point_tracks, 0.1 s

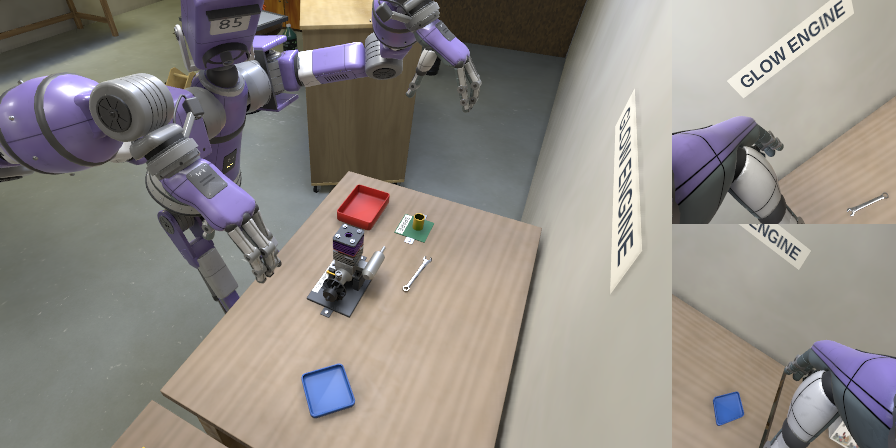R -137 33 574, 1 74 67, 86 34 -38, 96, tips 15 -12 123, 21 106 124, 4 106 125, -13 107 122. L 204 -249 803, 0 74 67, -86 -34 38, 96, tips 15 12 123, 21 -106 124, 4 -106 125, -13 -107 122. Base. Camera 796, -1 -74 -68
0: (221.9, 177.6, 0.493)
1: (208.0, 232.3, 0.596)
2: (271.2, 261.6, 0.552)
3: (0.015, -0.012, 0.123)
4: (0.021, 0.106, 0.124)
5: (0.004, 0.106, 0.125)
6: (-0.013, 0.107, 0.122)
10: (448.8, 33.8, 0.722)
11: (410.4, 91.1, 0.825)
12: (466.3, 104.1, 0.782)
13: (0.015, 0.012, 0.123)
14: (0.021, -0.106, 0.124)
15: (0.004, -0.106, 0.125)
16: (-0.013, -0.107, 0.122)
base: (0.000, 0.000, 0.000)

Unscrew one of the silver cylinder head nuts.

0: (220.7, 177.4, 0.493)
1: (207.1, 232.1, 0.595)
2: (270.3, 261.5, 0.552)
10: (448.1, 33.2, 0.722)
11: (409.8, 90.8, 0.824)
12: (465.8, 103.6, 0.781)
base: (-0.008, -0.029, -0.031)
